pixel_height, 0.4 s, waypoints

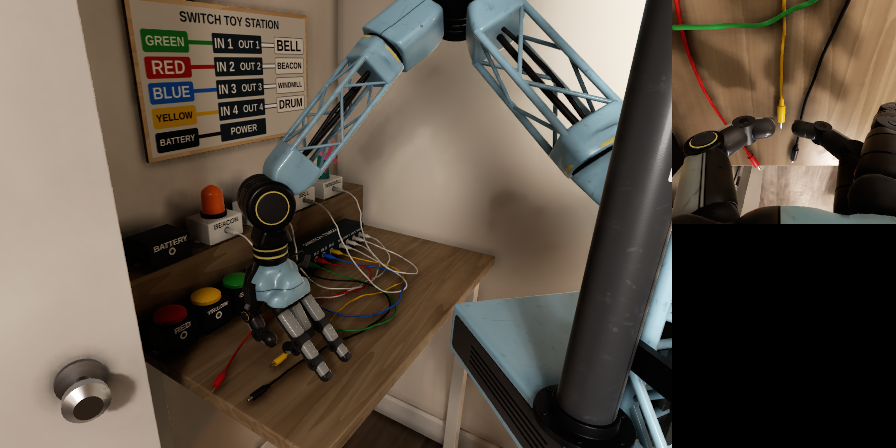R -103 492 664, 4 100 -3, 82 -5 -57, 19, tips 0 -23 158, 30 123 159, 0 20 160, -30 125 157. Base. Camera 528, 0 35 94, 100 0 0

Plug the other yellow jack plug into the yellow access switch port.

R283356007500499500499t500500500i500504496m500500500r500499500 B500500500
